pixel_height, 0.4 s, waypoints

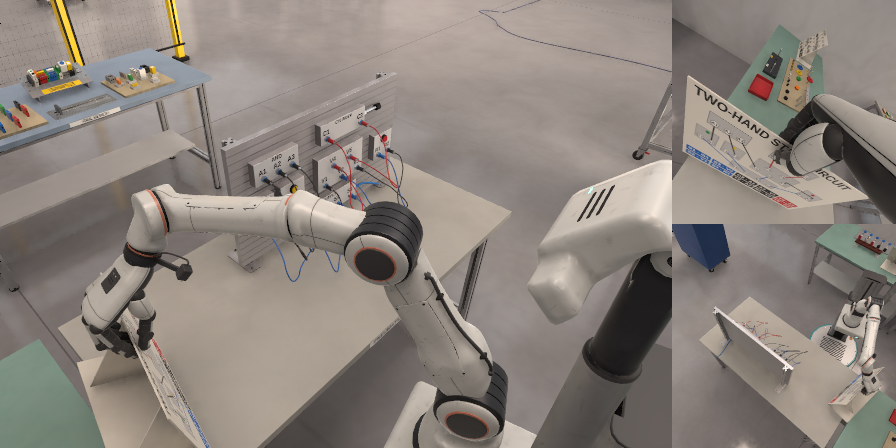R -388 786 592, 6 100 3, -80 7 -60, 0, tips 21 54 176, 29 73 178, 6 73 177, -17 74 172, -39 83 155. Base. Camera 1093, 0 63 78, 100 -1 0

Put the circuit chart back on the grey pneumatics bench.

R197322315501556500500t502522492i499486495m500496498r500498499l500500500 B500500500
